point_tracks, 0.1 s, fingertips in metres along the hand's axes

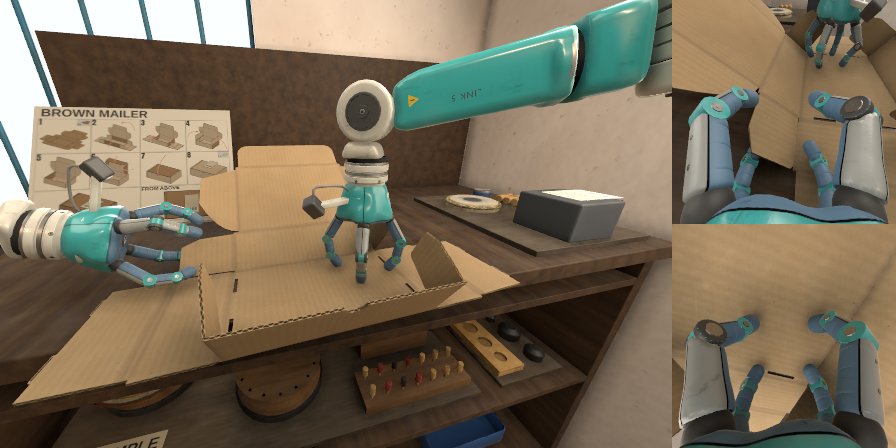R 42 59 382, 0 93 36, 15 -36 92, 66, tips 0 -40 123, 39 0 123, 0 40 123, -40 0 123. L -216 30 356, 85 13 51, 51 -46 -73, 66, tips 0 40 123, 40 0 124, 0 -39 123, -39 0 123. Base. Head -5 21. Camera 204, 0 -94 -35
0: (364.4, 185.7, 0.339)
1: (360.0, 275.4, 0.342)
2: (362.4, 248.1, 0.421)
3 thumb: (0.000, -0.040, 0.123)
4 index: (0.039, 0.000, 0.123)
5 middle: (0.000, 0.040, 0.123)
6 ring: (-0.040, 0.000, 0.123)
10: (76.2, 235.0, 0.295)
11: (191.4, 231.1, 0.325)
12: (187.8, 254.0, 0.387)
13 thumb: (0.000, 0.040, 0.123)
14 index: (0.040, 0.000, 0.124)
15 middle: (0.000, -0.039, 0.123)
16 ring: (-0.039, 0.000, 0.123)
base: (0.000, 0.000, 0.000)
head: (-0.080, 0.358)

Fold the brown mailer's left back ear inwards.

0: (364.3, 195.5, 0.344)
1: (360.2, 284.1, 0.346)
2: (362.6, 255.6, 0.426)
4 index: (0.048, 0.000, 0.125)
5 middle: (0.000, 0.040, 0.124)
6 ring: (-0.035, 0.000, 0.124)
10: (67.9, 228.7, 0.269)
11: (193.9, 225.2, 0.299)
12: (189.4, 250.7, 0.362)
13 thumb: (0.000, 0.040, 0.122)
